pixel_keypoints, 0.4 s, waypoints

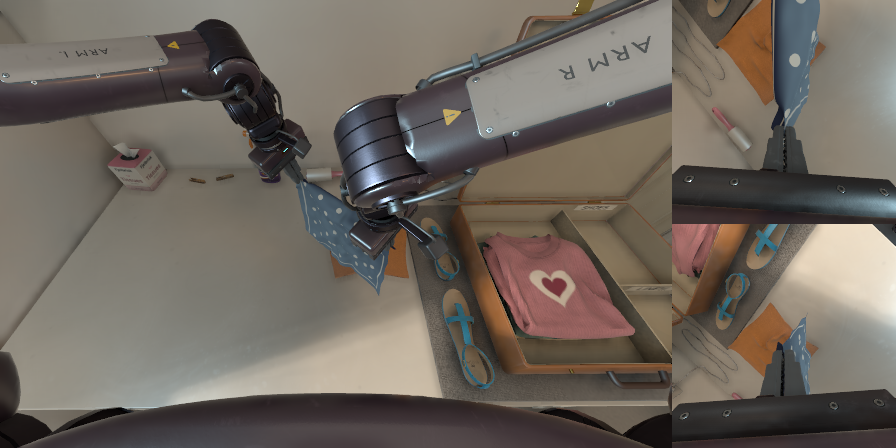R 96 35 477, 22 41 88, -67 73 -17, 2. L -92 -110 588, 22 41 89, -66 73 -17, 1. Base. Head 0 52. Camera 725, -1 -62 -79

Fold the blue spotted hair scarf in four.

R538484498546521497541530499 L432375502453432502457425500 B499588504 E501500
